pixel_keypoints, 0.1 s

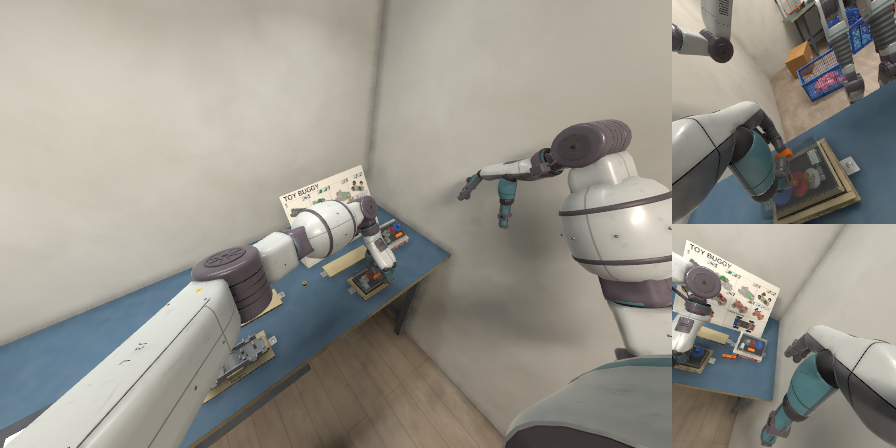R 423 -47 647, 0 77 64, -33 -60 73, 119, tips 21 -14 152, 30 130 154, 6 130 155. L 151 186 796, 6 75 66, -63 -48 61, 0, tips 24 -43 133, 27 -72 135, 8 -55 79. Base. Camera 708, 0 -77 -64

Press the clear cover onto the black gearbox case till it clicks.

R664417500 L545545499539575501543580501t501496498i501505498m500500500 B500500500
